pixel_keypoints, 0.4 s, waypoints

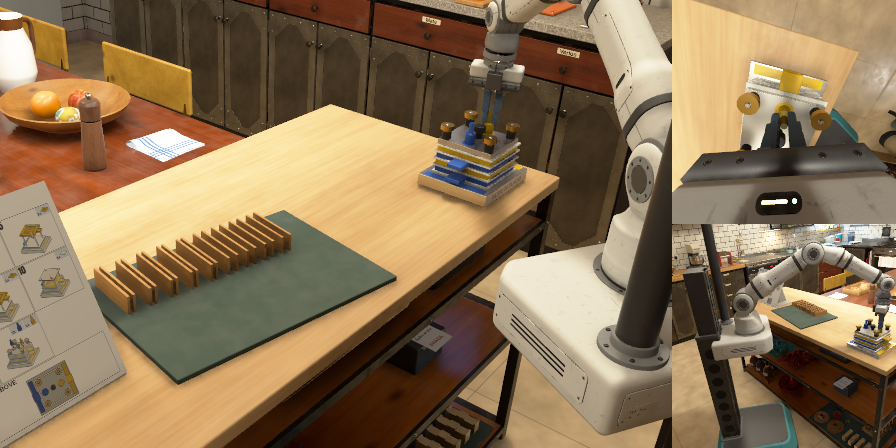R 342 -236 1795, -6 88 48, 95 20 -25, 11. Base. Camera 775, 5 -88 -48

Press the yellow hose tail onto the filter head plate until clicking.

R660262500642337501662343499 B500500500
